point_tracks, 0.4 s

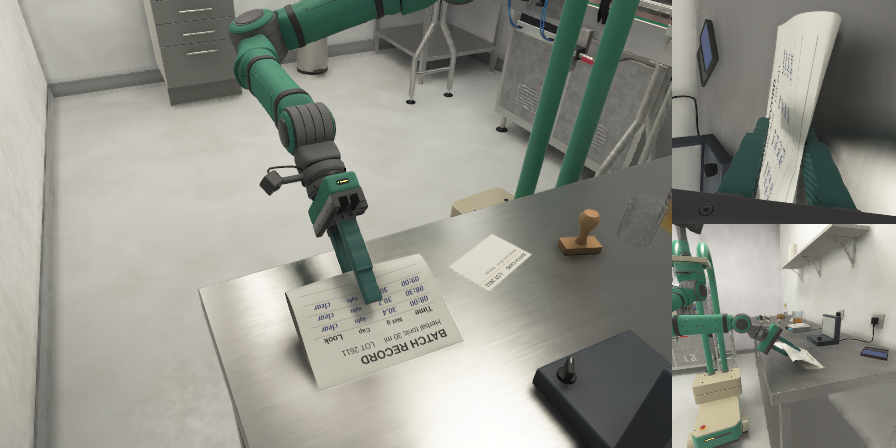R 43 102 708, 32 91 -26, -23 34 91, 32. Camera 1445, 0 -80 -60
0: (338.1, 218.3, 0.739)
1: (371.2, 292.1, 0.685)
2: (360.8, 299.8, 0.732)

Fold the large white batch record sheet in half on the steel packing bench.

0: (328.1, 203.9, 0.768)
1: (359.2, 273.6, 0.714)
2: (349.9, 282.1, 0.761)
